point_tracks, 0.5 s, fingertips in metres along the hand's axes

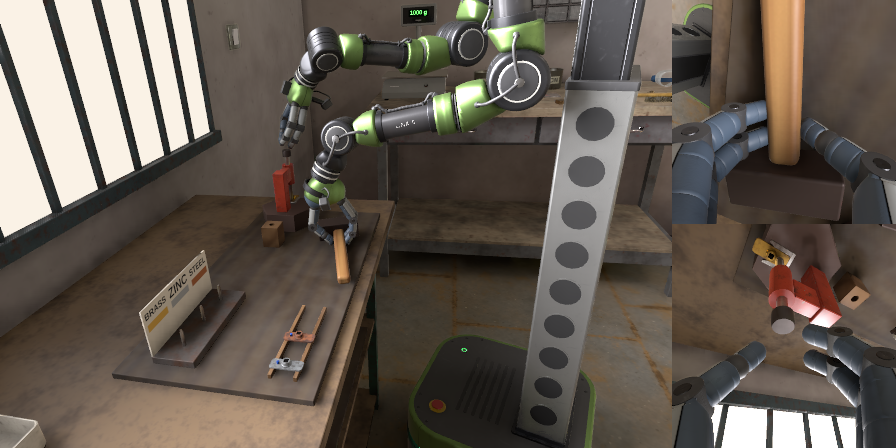R -127 -213 1137, -34 91 25, 36 37 -86, 29, tips 0 -23 145, 12 23 147, -12 23 146. L 7 30 1042, 28 88 39, -96 22 18, 20, tips 0 19 144, 12 -19 147, -12 -17 145. Base. Camera 1300, -6 -91 -42
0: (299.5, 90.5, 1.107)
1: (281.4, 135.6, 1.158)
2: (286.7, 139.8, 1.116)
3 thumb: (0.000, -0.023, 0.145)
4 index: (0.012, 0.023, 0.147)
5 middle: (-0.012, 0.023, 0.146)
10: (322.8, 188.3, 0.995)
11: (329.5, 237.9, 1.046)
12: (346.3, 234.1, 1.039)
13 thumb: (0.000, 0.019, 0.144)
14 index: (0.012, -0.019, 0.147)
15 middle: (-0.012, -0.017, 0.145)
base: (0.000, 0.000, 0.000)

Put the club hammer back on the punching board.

0: (300.8, 99.2, 1.117)
1: (282.8, 143.5, 1.168)
2: (288.2, 147.9, 1.125)
10: (322.9, 188.8, 0.995)
11: (328.5, 238.6, 1.047)
12: (348.1, 234.0, 1.038)
13 thumb: (0.000, 0.024, 0.144)
14 index: (0.012, -0.023, 0.147)
15 middle: (-0.012, -0.021, 0.146)
